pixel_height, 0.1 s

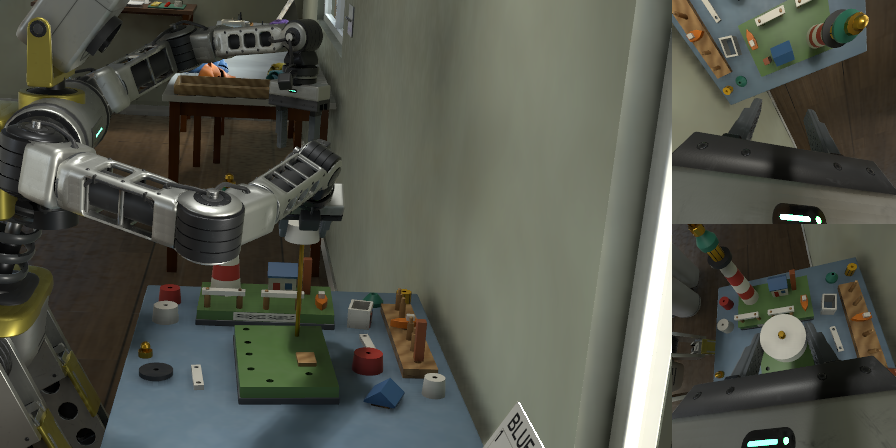R -26 501 1695, -9 70 70, 99 0 13, 56. L -51 412 1972, 0 100 0, -86 0 51, 60. Base. Camera 728, 2 28 96, 100 -6 0

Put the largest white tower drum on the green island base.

R300253183500500500490 L296143316 B500500500
